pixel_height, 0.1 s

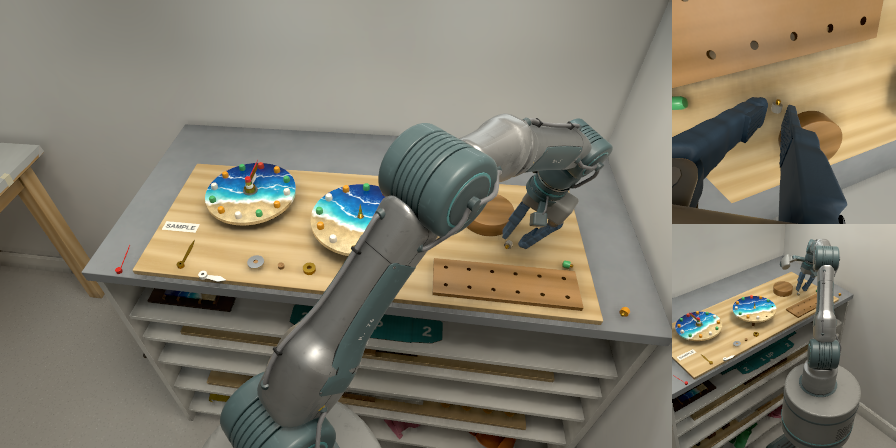R 330 729 686, -20 97 15, -75 -26 60, 22. Base. Camera 789, -4 71 71, 100 5 0

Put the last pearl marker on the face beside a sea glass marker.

R508234052500501500500
